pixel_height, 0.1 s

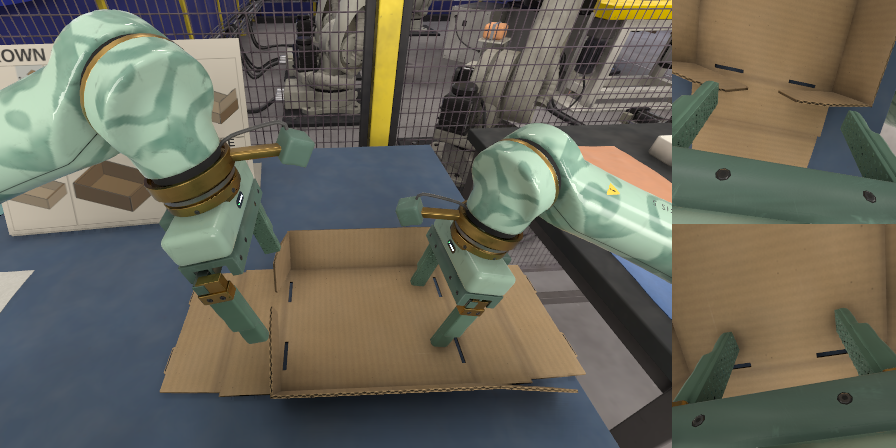R 126 366 268, -26 97 -2, -9 0 100, 85. L -78 275 232, 25 97 2, 3 1 -100, 108. Base. Head -3 40. Camera 383, 0 64 77, 100 0 0

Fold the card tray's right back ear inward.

R429306014501500500501 L275293108500500500502 B500500500
